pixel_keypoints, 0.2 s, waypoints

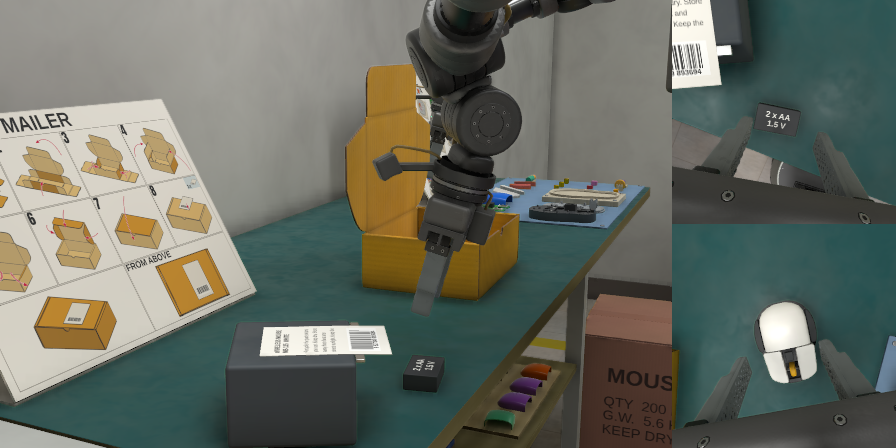R 192 -113 1762, -25 94 22, 7 -21 98, 70. L 105 80 969, -24 93 27, 27 -20 94, 62. Base. Camera 379, -1 -98 -20

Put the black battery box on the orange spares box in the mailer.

R607333501592422501591413501 L618457497594592497582622497 B500500500
